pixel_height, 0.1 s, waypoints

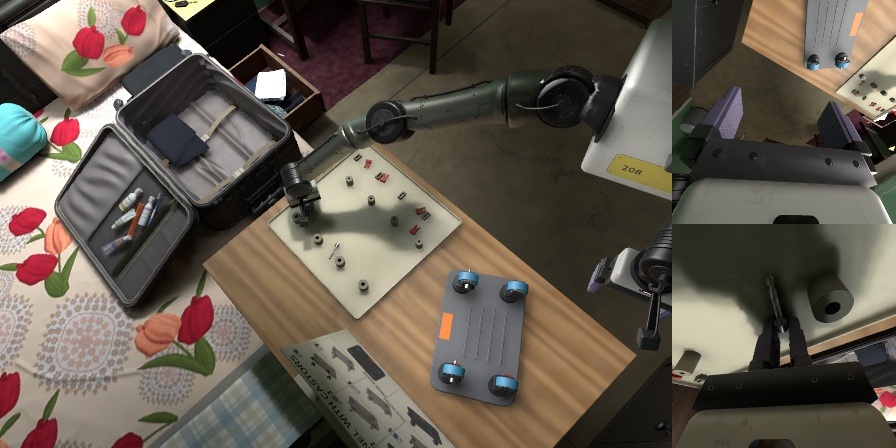R -289 1279 696, -3 100 9, -96 0 -28, 15. L 364 833 238, 0 100 0, -88 0 48, 94. Base. Camera 1299, -14 89 43, 99 15 0

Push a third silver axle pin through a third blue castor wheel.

R306202019500500500486 L627292465 B500500500
